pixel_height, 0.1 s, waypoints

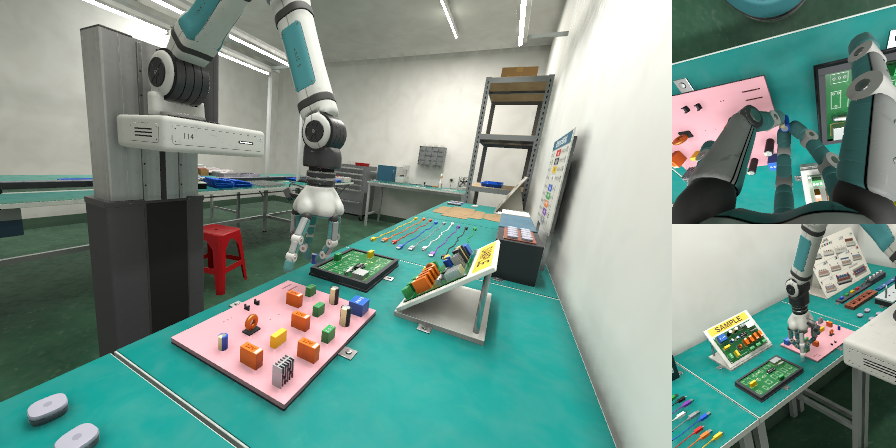R -28 209 617, -1 100 -1, 99 0 -11, 10, tips 0 -12 146, 98 -31 140, 8 11 146, -8 11 146, -98 -32 141. Base. Camera 275, 2 22 98, 100 -9 0

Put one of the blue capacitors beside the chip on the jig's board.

R320252066500524499490t500503498i501500500m499498498r502498499l500500500 B500500500
